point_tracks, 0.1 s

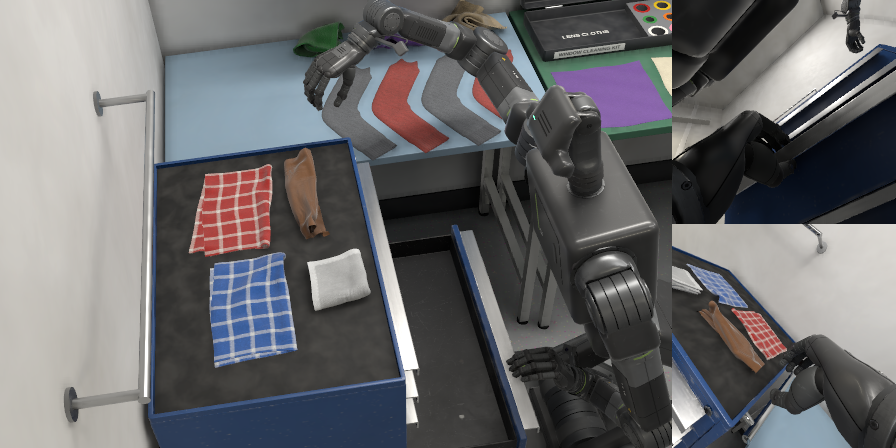R -17 -270 1942, -23 80 55, -80 17 -58, 36, tips 15 21 124, 21 72 125, 4 72 125, -12 73 122, -27 75 109. L 395 319 1950, -99 14 -6, 6 71 70, 13, tips 16 -30 123, 23 -57 125, 4 -58 124, -12 -57 122, -28 -57 109. Base. Camera 2286, -6 -69 -72
0: (339.8, 52.3, 1.875)
1: (337.3, 100.4, 1.958)
2: (316.9, 102.6, 1.926)
3: (0.015, 0.021, 0.124)
4: (0.021, 0.072, 0.125)
5: (0.004, 0.072, 0.125)
6: (-0.012, 0.073, 0.122)
7: (-0.027, 0.075, 0.109)
10: (564.8, 358.3, 1.957)
11: (511.8, 370.6, 1.962)
12: (513.0, 362.0, 1.939)
13: (0.016, -0.030, 0.123)
14: (0.023, -0.057, 0.125)
15: (0.004, -0.058, 0.124)
16: (-0.012, -0.057, 0.122)
17: (-0.028, -0.057, 0.109)
base: (0.000, 0.000, 0.000)

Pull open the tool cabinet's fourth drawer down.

0: (339.8, 52.3, 1.875)
1: (337.3, 100.3, 1.958)
2: (316.9, 102.5, 1.926)
4: (0.021, 0.073, 0.125)
10: (569.0, 356.8, 1.956)
11: (516.1, 367.8, 1.958)
12: (516.8, 362.4, 1.943)
13: (0.019, -0.063, 0.109)
14: (0.020, -0.040, 0.118)
15: (0.004, -0.051, 0.121)
16: (-0.012, -0.053, 0.120)
17: (-0.028, -0.056, 0.108)
